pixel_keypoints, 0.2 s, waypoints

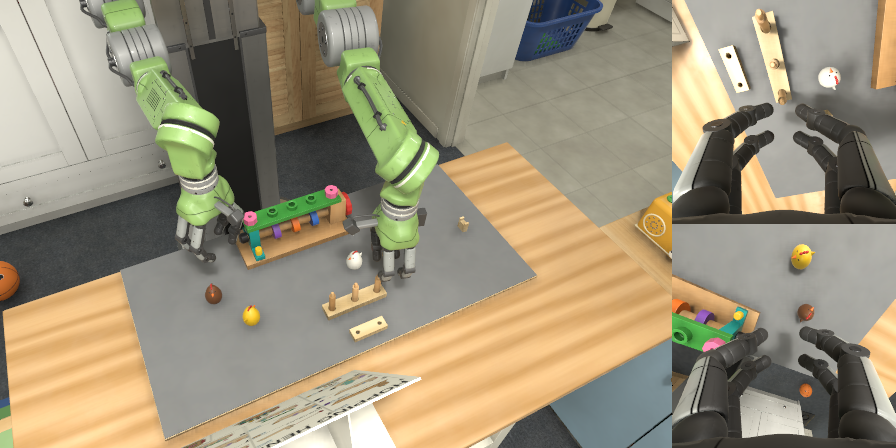R -220 32 952, -2 66 75, -62 58 -52, 34, tips 18 -25 147, 18 25 147, -18 25 147, -18 -24 146. L 98 71 961, -2 65 76, -19 -75 63, 24, tips 18 20 147, 18 -20 146, -18 -19 146, -18 20 146. Base. Camera 869, 2 -66 -75

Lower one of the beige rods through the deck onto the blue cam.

R367456500389513499368536502t500500500i500500499m500500500r500500500 L558500513548548512555580508t500500500i500500500r500500500 B500500500
